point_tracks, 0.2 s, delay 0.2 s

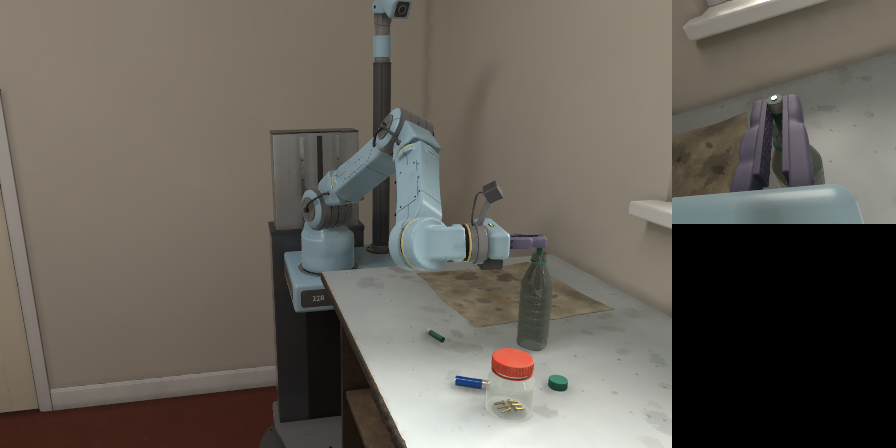R 330 28 887, 100 -2 2, 2 26 -97, 9. Base. Camera 1367, -1 -97 -25
0: (463.3, 242.0, 0.884)
1: (532.8, 237.7, 0.901)
2: (539.6, 242.8, 0.873)
base: (0.000, 0.000, 0.000)

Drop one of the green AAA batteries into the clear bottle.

0: (462.9, 249.7, 0.888)
1: (531.1, 244.4, 0.909)
2: (540.2, 251.7, 0.871)
